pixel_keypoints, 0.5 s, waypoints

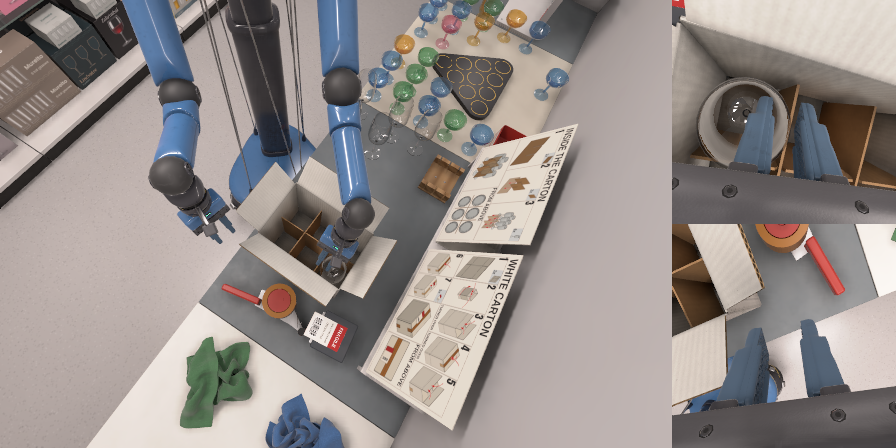R -285 22 804, 15 52 84, -71 65 -27, 30. L -31 111 912, -38 60 70, -85 -53 0, 21. Base. Camera 1105, 7 -32 -94

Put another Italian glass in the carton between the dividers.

R363471500395502500379521500 L508482394482518404498533404 B500500499
